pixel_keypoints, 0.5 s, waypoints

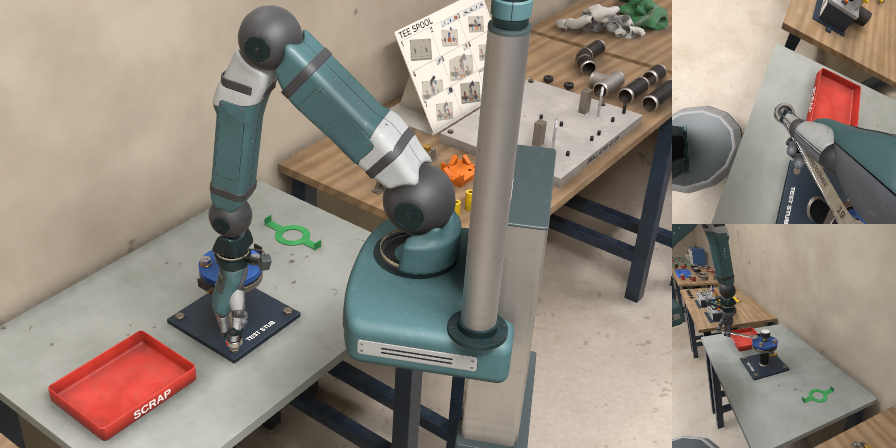R -149 180 1873, 55 53 64, -73 68 6, 0, tips 66 96 78, 23 65 93, 5 58 94. Base. Camera 1333, 0 -83 -55

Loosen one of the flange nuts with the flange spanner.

R422586508452614520448627518t498499502i500497498m500500499 B500500500
